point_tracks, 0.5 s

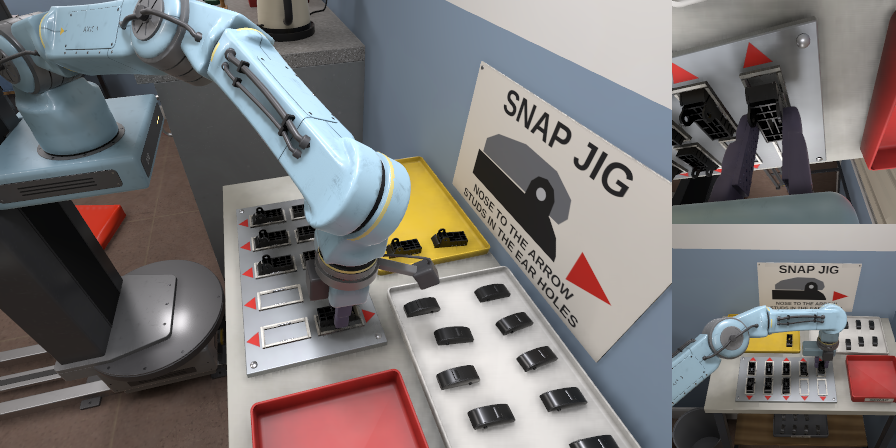R 6 115 467, -6 75 66, 23 66 -72, 21. Camera 442, -2 -74 -68
0: (347.5, 247.5, 0.388)
1: (335.9, 301.0, 0.482)
2: (343.5, 327.9, 0.453)

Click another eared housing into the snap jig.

0: (347.1, 257.9, 0.402)
1: (338.0, 315.4, 0.487)
2: (341.7, 328.4, 0.473)
